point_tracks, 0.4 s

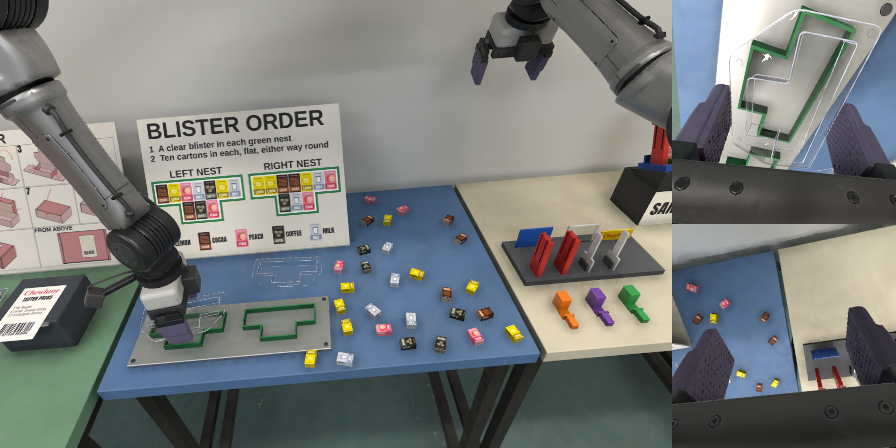R 316 -287 724, 4 48 87, 100 -8 0, 94. L -264 154 663, 6 78 63, -21 -61 77, 79. Base. Camera 576, -6 -77 -63
0: (529.6, 7.7, 0.619)
1: (473.6, 72.4, 0.723)
2: (534.1, 67.4, 0.724)
10: (156.7, 263.3, 0.587)
11: (183.7, 291.4, 0.701)
12: (178.0, 337.0, 0.625)
base: (0.000, 0.000, 0.000)

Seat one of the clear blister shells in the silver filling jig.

0: (529.6, 7.6, 0.619)
1: (473.5, 72.3, 0.723)
2: (534.1, 67.3, 0.724)
10: (158.3, 268.1, 0.590)
11: (189.0, 295.2, 0.703)
12: (175.2, 340.8, 0.629)
